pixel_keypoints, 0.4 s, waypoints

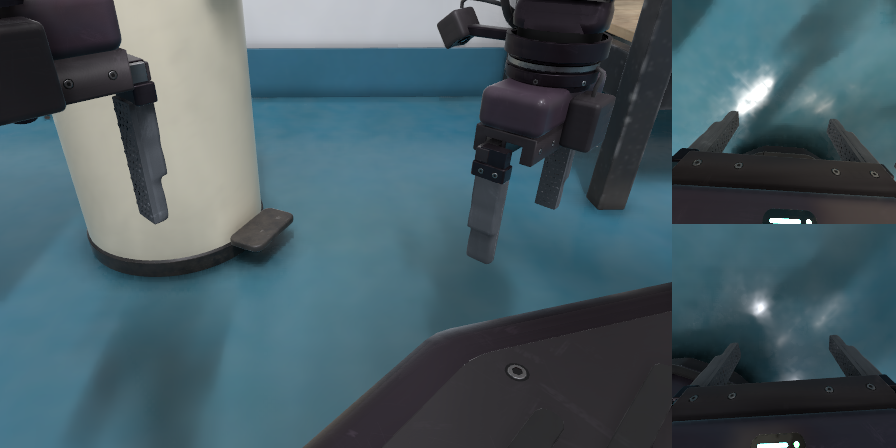R 157 -6 433, 0 85 52, 70 -38 61, 110. L -155 8 269, 0 85 52, 70 -38 61, 110. Camera 402, 0 -85 -53

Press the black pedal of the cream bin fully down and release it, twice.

R699352552634589549704500541 L157287590333531562118687583
